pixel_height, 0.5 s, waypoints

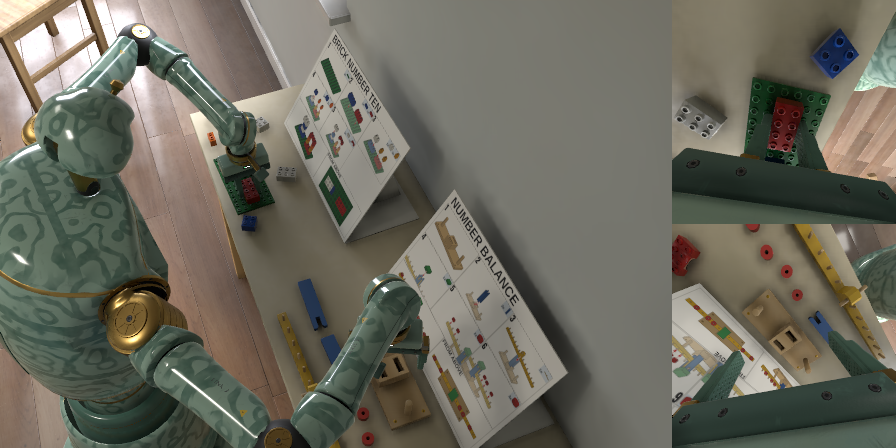R 71 1209 587, 0 100 1, -100 0 9, 110. L -237 1348 1110, 1 100 1, -92 1 -39, 31. Base. Camera 1374, -2 80 60, 100 2 0

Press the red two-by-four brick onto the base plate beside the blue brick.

R387358164500500500500 L248188025500499500521 B500500500
